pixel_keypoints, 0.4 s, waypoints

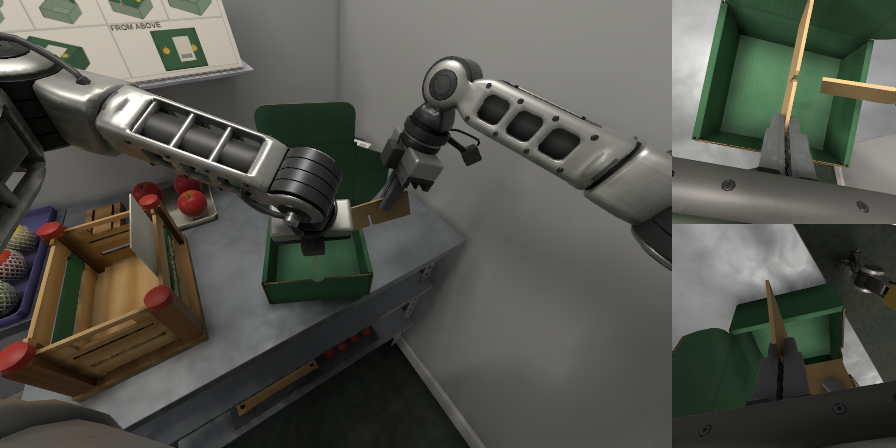R 94 -42 476, -29 69 67, 11 71 -69, 2. L -39 29 456, -4 33 94, 99 -7 7, 2. Base. Head 13 46. Camera 495, 0 -70 -72

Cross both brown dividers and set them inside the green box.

R581380500547461496550470504 L476509577483536558474538559 B500500500
